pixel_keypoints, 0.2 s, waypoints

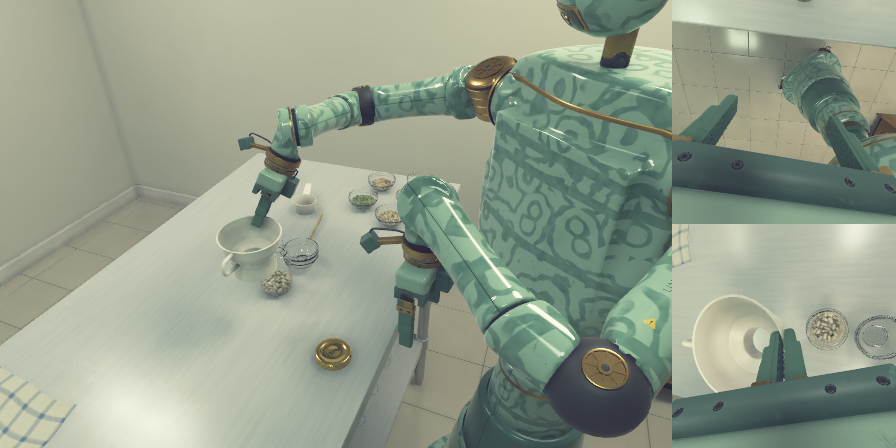R -159 -9 968, -40 83 40, 16 -36 92, 4. L 136 148 760, 4 84 55, 52 -49 70, 102. Camera 729, -4 -84 -54

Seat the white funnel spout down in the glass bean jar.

R448405530427482532429478526 L586546502597602501566671502
